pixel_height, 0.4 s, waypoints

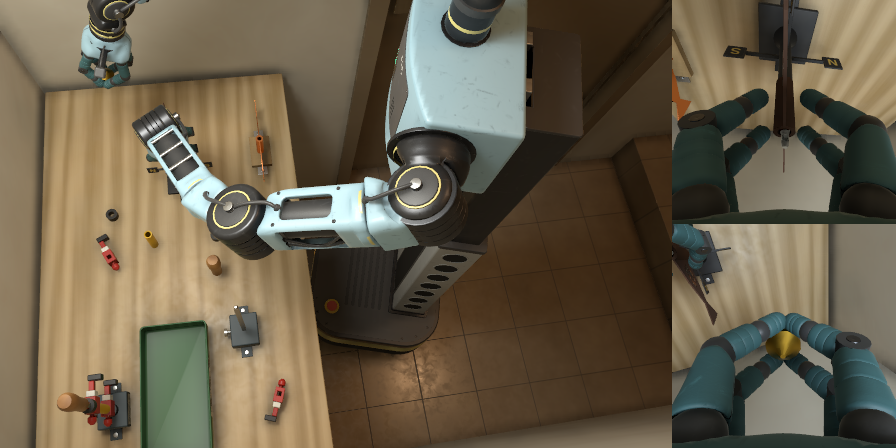R -377 988 677, -29 96 -5, -96 -29 0, 0, tips 20 -5 129, 19 7 130, -19 8 130, -19 -8 130. L -270 1140 603, -9 94 34, -97 0 -26, 25, tips 19 20 131, 19 -20 131, -19 -20 131, -19 20 131. Base. Camera 1300, 7 93 36, 100 -8 0

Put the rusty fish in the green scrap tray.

R105074313500500500501t499509496i500483491m500485493r500518491 L172147158500500500501t500500500i500499500m500500500r500500500 B500500500
